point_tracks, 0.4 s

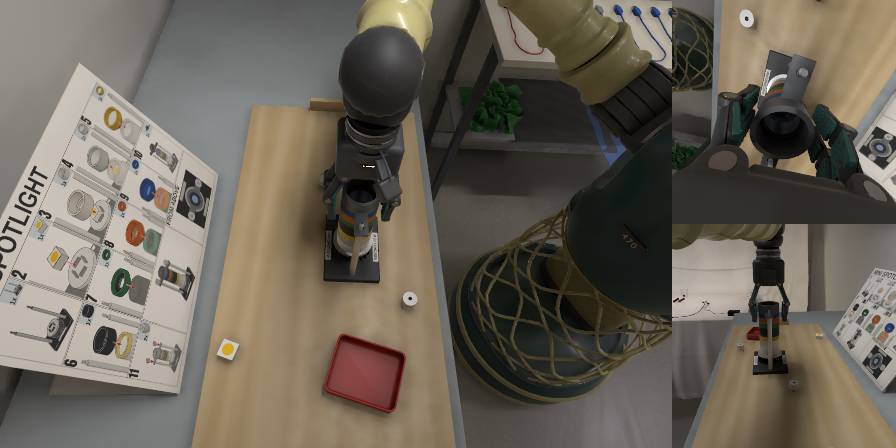R 35 -34 596, -5 52 85, -100 -4 -3, 70. Camera 655, 5 -52 -85
0: (367.5, 146.7, 0.494)
1: (387.3, 202.0, 0.597)
2: (328.8, 199.5, 0.595)

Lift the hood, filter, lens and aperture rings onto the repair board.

0: (367.4, 153.1, 0.505)
1: (386.8, 206.5, 0.608)
2: (329.3, 204.1, 0.605)
